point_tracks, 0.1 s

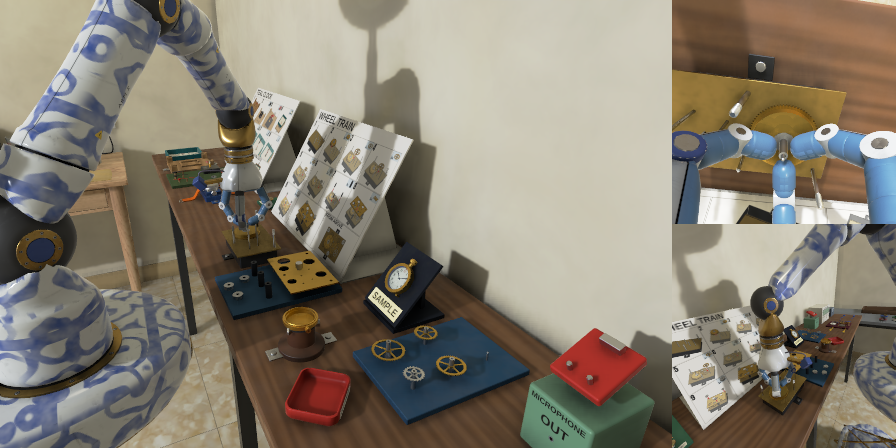R -200 5 1007, 1 93 38, -5 -38 92, 13, tips 0 -15 133, 13 7 133, -12 7 132. Base. Camera 1303, -1 -92 -38
0: (239.9, 172.9, 0.962)
1: (243.8, 228.2, 0.992)
2: (245.8, 222.5, 1.023)
3: (0.000, -0.015, 0.133)
4: (0.013, 0.007, 0.133)
5: (-0.012, 0.007, 0.132)
base: (0.000, 0.000, 0.000)

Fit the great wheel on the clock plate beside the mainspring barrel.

0: (239.1, 164.0, 0.954)
1: (243.1, 220.0, 0.984)
2: (245.1, 214.4, 1.015)
